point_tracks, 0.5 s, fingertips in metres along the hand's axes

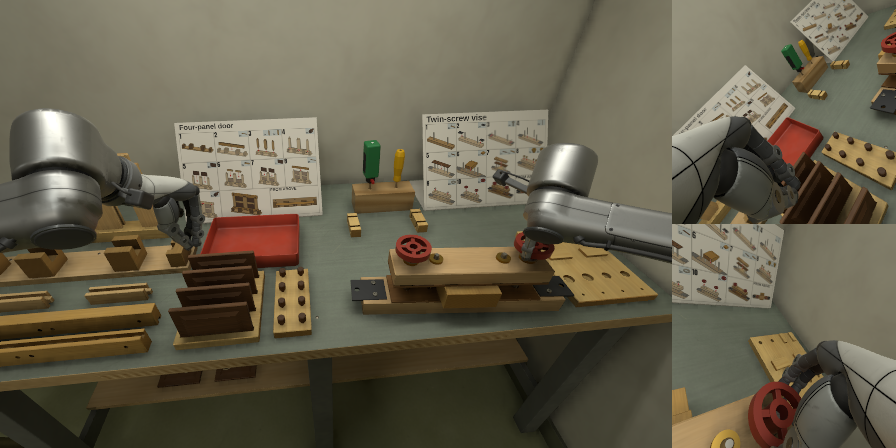R 410 41 672, 0 80 60, 78 -37 50, 65, tips 12 10 134, 26 92 136, 7 91 136, -11 45 61. L -251 27 557, 0 79 61, -32 57 -75, 0, tips 18 -45 134, 26 -55 135, 6 -53 135, -11 -45 65. Base. Head -1 37. Camera 1414, 0 -79 -61
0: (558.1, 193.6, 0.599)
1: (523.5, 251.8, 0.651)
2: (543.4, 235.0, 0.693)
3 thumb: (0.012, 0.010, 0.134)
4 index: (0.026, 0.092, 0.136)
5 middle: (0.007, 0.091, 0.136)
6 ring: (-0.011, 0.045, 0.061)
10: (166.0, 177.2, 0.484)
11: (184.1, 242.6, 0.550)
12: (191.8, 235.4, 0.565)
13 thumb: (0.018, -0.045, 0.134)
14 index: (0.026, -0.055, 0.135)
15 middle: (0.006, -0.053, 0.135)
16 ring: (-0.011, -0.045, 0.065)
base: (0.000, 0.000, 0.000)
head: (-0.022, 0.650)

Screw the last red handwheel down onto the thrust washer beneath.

0: (556.9, 193.3, 0.599)
1: (532.9, 256.4, 0.640)
2: (533.9, 230.4, 0.704)
3 thumb: (0.012, 0.007, 0.134)
4 index: (0.026, 0.096, 0.136)
5 middle: (0.007, 0.095, 0.135)
10: (165.5, 177.4, 0.484)
11: (183.8, 242.9, 0.549)
12: (191.5, 235.7, 0.564)
13 thumb: (0.018, -0.048, 0.133)
14 index: (0.025, -0.053, 0.134)
15 middle: (0.006, -0.053, 0.134)
head: (-0.025, 0.650)
